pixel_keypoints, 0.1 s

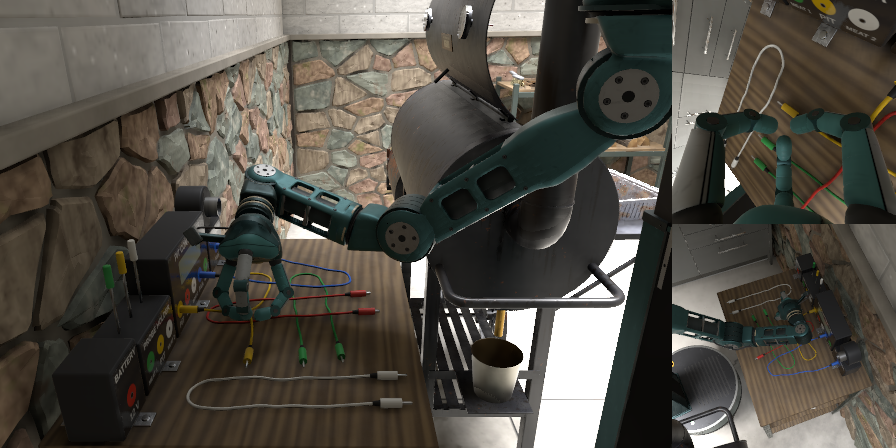R -130 144 779, -1 97 -24, 4 24 97, 17, tips 0 -17 136, 15 8 136, -15 9 137. Base. Camera 1354, -2 -93 -37

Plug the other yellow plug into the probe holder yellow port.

R416525500409641503415644497t500500500i500500500m500500500
